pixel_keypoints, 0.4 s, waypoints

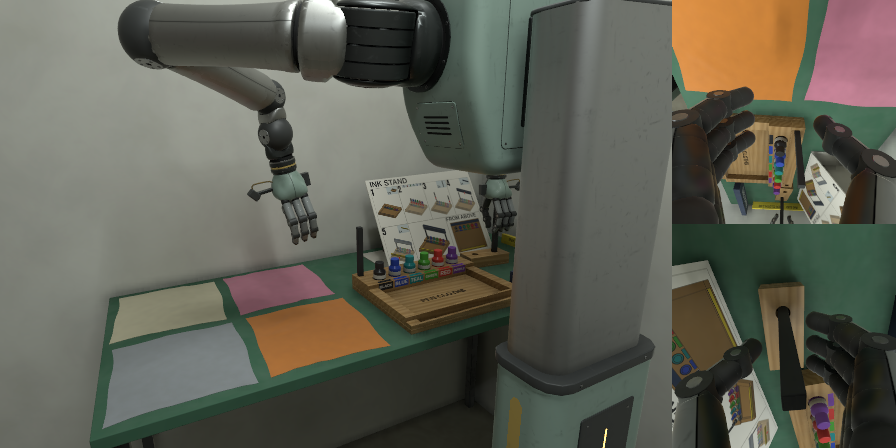R 499 2 1334, 5 98 21, 31 19 -93, 40, tips 0 -30 145, 23 28 146, 0 28 147, -23 28 147. L -89 16 1014, 19 93 33, -41 -22 88, 54, tips 0 37 145, 23 -35 147, 0 -35 146, -23 -35 146. Base. Camera 490, -3 -96 -26

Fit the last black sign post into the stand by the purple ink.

R658447501649500505664507498t500500500i500500500m500500500r500500500 L451437500457503497466513503t500500500i500500500m500500500r500500500 B500500500
